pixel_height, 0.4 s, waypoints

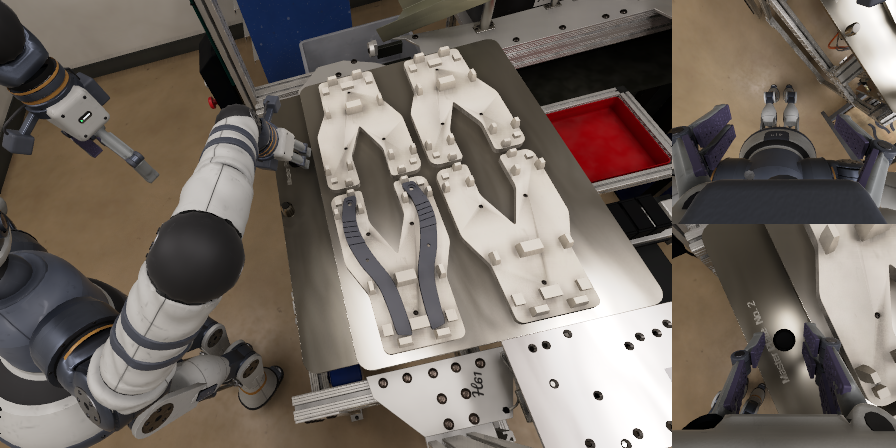R -186 601 489, 11 89 44, 97 0 -23, 49. L -398 410 352, 0 100 0, 83 0 -55, 120. Camera 603, -13 88 46, 99 15 0

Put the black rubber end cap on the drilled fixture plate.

R291155001500500500460 L127161192500500500500
